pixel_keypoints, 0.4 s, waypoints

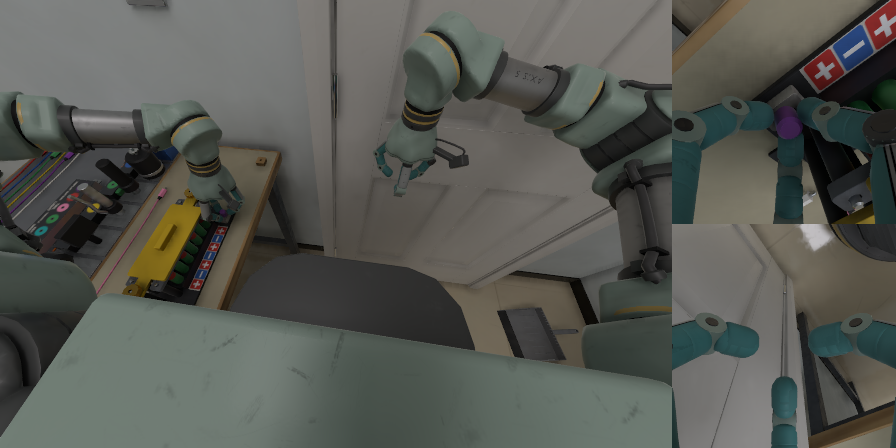R 138 -95 499, 1 51 86, -95 26 -15, 36, tips 0 -26 132, 23 12 132, -22 13 132. L -294 -32 583, -17 57 81, -25 77 -59, 15, tips 0 19 146, 14 -9 143, -11 -1 143. Base. Camera 518, 0 -51 -86

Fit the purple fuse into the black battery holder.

R576367500571432499550439501t500500500i500499500m500501500 L370423467381482476387470469t500500500i497502500m501500500 B500500500
